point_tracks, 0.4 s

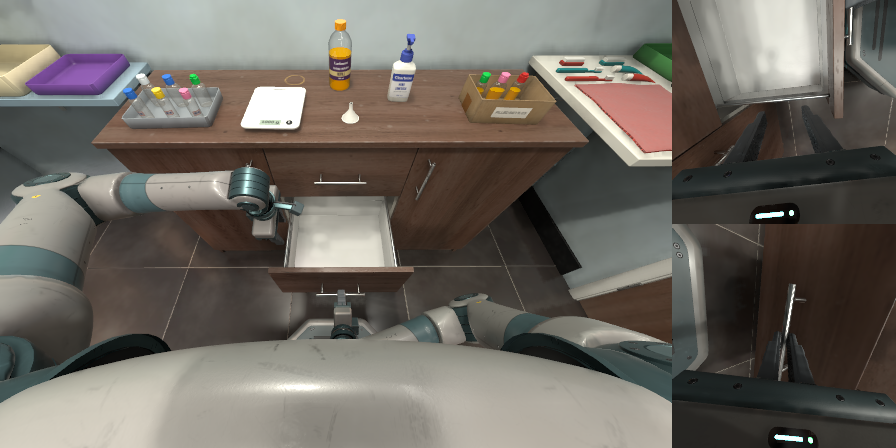R 18 246 769, 0 -31 95, 0 -95 -31, 12. L -170 20 684, 0 34 94, 0 94 -34, 60. Base. Head 0 58. Camera 1212, 0 -53 -85
0: (341.2, 320.1, 0.655)
1: (340.2, 298.7, 0.774)
2: (340.2, 290.9, 0.764)
10: (268.6, 214.9, 0.571)
11: (278.4, 242.3, 0.670)
12: (280.5, 217.4, 0.698)
base: (0.000, 0.000, 0.000)
head: (-0.002, 1.011)

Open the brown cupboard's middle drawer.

0: (341.5, 327.1, 0.643)
1: (340.2, 304.0, 0.761)
2: (340.2, 297.5, 0.753)
10: (268.6, 214.9, 0.571)
11: (278.3, 242.3, 0.670)
12: (280.5, 217.4, 0.697)
head: (0.000, 1.011)
